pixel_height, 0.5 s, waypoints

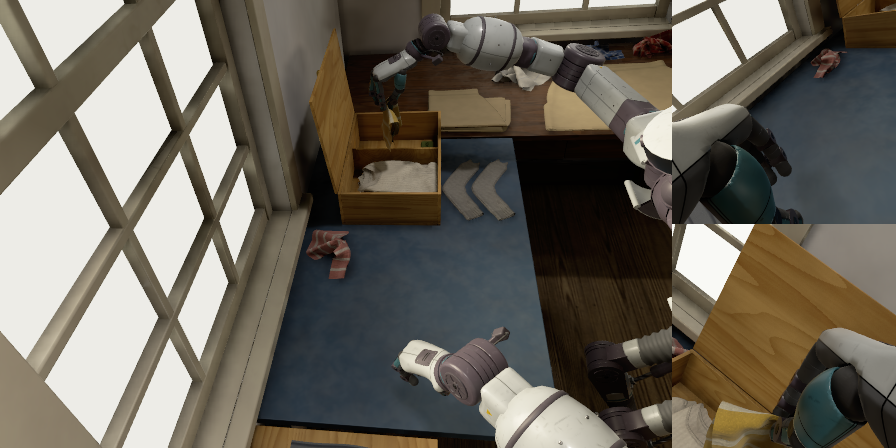R 49 866 1470, -18 98 -2, -98 -18 -5, 0, tips 20 42 154, 26 61 154, 6 60 154. L 78 1002 605, 10 99 14, 79 0 -61, 40, tips 21 -28 153, 30 -88 155, 6 -88 155. Base. Camera 1156, -8 67 74, 99 11 0

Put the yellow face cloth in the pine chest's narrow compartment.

R370094248502522513500t504530488i503483493m501492496 L429379154500500500501t500500500i500500500m500500500
